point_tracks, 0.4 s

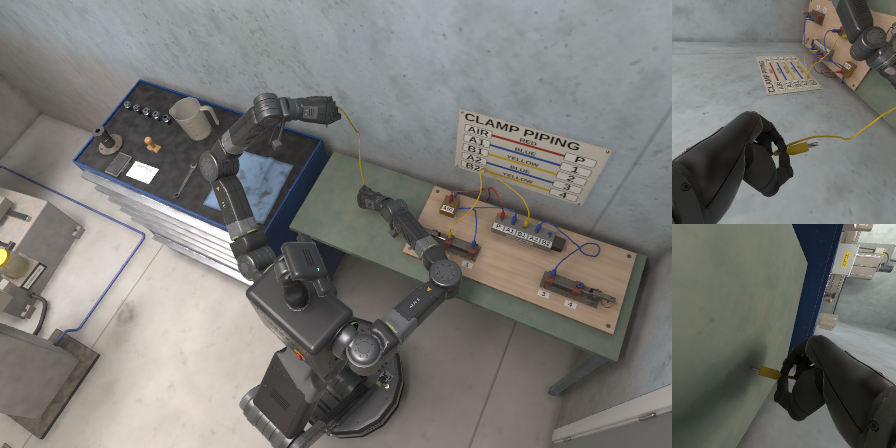R 129 -114 1825, 16 -48 87, -97 9 22, 0, tips 18 37 107, 20 52 108, 6 44 66, -10 40 59, -21 40 53. L -14 -337 1453, 38 -36 85, -92 -26 30, 0, tips 17 -38 106, 19 -52 109, 7 -45 63, -10 -43 55, -22 -42 51. Base. Camera 1594, -16 -46 -87
0: (366.1, 206.9, 1.722)
1: (372.0, 192.3, 1.823)
2: (366.7, 192.8, 1.828)
3: (0.018, 0.037, 0.107)
4: (0.020, 0.052, 0.108)
5: (0.006, 0.044, 0.066)
6: (-0.010, 0.040, 0.059)
7: (-0.021, 0.040, 0.053)
10: (313.4, 117.1, 1.351)
11: (327.3, 109.4, 1.456)
12: (333.4, 110.7, 1.450)
13: (0.017, -0.038, 0.106)
14: (0.019, -0.052, 0.109)
15: (0.007, -0.045, 0.063)
16: (-0.010, -0.043, 0.055)
17: (-0.022, -0.042, 0.051)
base: (0.000, 0.000, 0.000)

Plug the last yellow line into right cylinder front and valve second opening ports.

0: (364.8, 201.9, 1.705)
1: (370.9, 187.4, 1.806)
2: (365.4, 188.0, 1.811)
3: (0.019, 0.048, 0.100)
4: (0.021, 0.041, 0.101)
5: (0.006, 0.045, 0.063)
6: (-0.011, 0.042, 0.056)
7: (-0.021, 0.040, 0.052)
10: (313.3, 117.1, 1.351)
11: (327.2, 109.4, 1.456)
12: (333.3, 110.7, 1.450)
13: (0.019, -0.050, 0.100)
14: (0.022, -0.041, 0.101)
15: (0.007, -0.045, 0.062)
17: (-0.021, -0.041, 0.051)
base: (0.000, 0.000, -0.001)
